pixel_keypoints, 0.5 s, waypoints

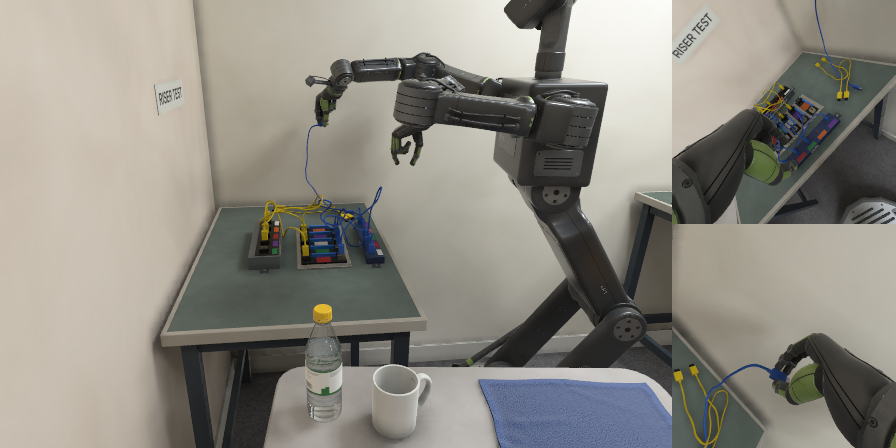R -46 -364 1609, -6 85 52, -39 -50 77, 12, tips 15 33 124, 24 61 125, 7 61 125, -10 43 56, -22 42 51. L 198 -182 1297, 0 93 38, 98 7 -19, 16, tips 15 -25 124, 15 -69 126, 6 -44 74, -10 -40 66, -22 -39 60. Base. Camera 553, -1 -94 -35

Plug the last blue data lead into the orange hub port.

R489295499488347502485344496t501514495i499493498m499493497r500500500l500500500 L571341499577405499560403500t499500500i500500499m500500500r500500499l500499500 B535491516
